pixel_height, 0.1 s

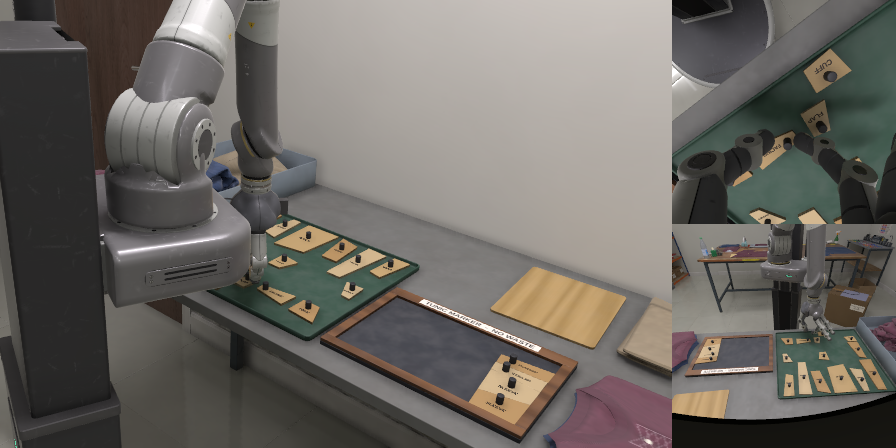R -120 646 1227, 0 100 2, -27 -2 96, 21, tips 0 -23 175, 30 123 159, 0 21 178, -30 124 157. Base. Camera 713, 3 40 92, 100 -8 0

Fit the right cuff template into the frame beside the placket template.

R231261065500507500501t500500500i500503498m500500500r500500501 B500500500
